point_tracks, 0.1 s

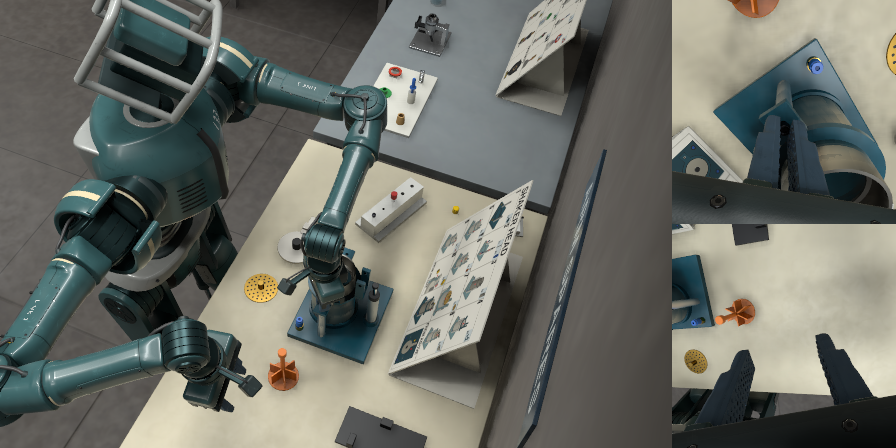R -170 269 1204, 19 47 86, -26 87 -42, 53. L -27 161 1499, -3 60 80, -35 -75 55, 9. Base. Camera 2294, 3 -61 -79
0: (206.6, 364.2, 1.101)
1: (238.4, 365.6, 1.220)
2: (224.2, 408.4, 1.189)
10: (322.8, 269.2, 1.403)
11: (319.4, 295.9, 1.507)
12: (324.2, 307.2, 1.491)
base: (0.000, 0.000, 0.000)

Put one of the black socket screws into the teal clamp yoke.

0: (206.7, 364.4, 1.101)
1: (238.5, 365.7, 1.219)
2: (224.4, 408.5, 1.189)
10: (322.6, 270.1, 1.404)
11: (322.3, 298.1, 1.506)
12: (321.2, 306.7, 1.493)
